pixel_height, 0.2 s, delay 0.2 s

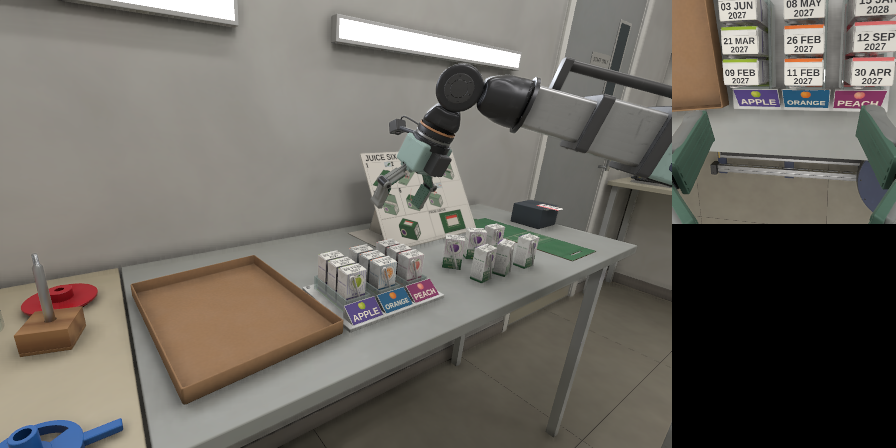R 122 169 648, -32 92 23, 81 14 56, 96. Base. Camera 386, 1 31 95, 100 -3 0

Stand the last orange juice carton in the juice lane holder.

R412198238506503485500 B500500500
